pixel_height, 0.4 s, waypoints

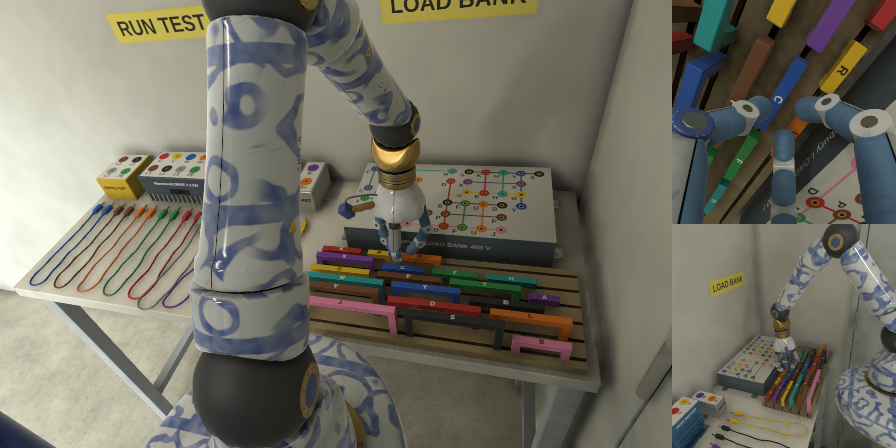R 18 592 557, -4 99 -10, 28 10 96, 21, tips 0 -19 147, 16 9 146, -16 9 146. Base. Camera 645, -12 67 73, 99 17 0

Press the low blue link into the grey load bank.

R402258032500500500501t500500500i501501501m499501501 B500500500
